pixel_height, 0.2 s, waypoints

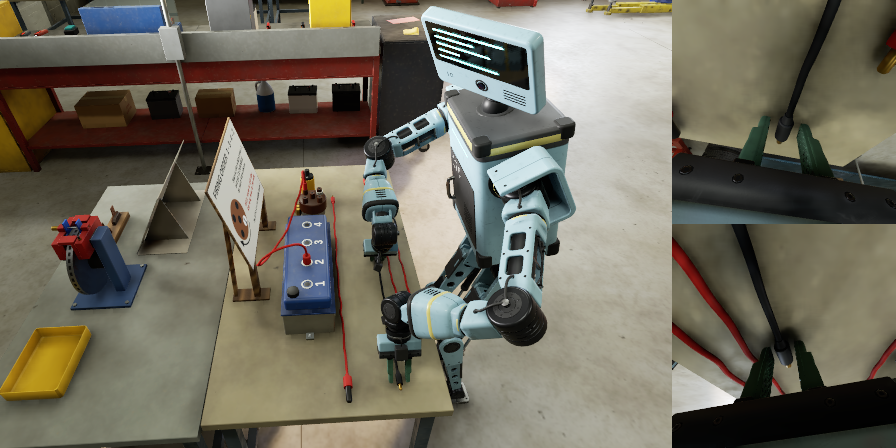R 131 1068 1095, -3 90 43, -100 -1 -5, 26. L 156 1068 632, 3 91 -42, 100 -1 6, 34. Base. Camera 1083, -1 64 77, 100 1 0

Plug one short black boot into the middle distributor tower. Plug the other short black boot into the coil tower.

R376257014500500500474 L398376015500500500466 B500500500
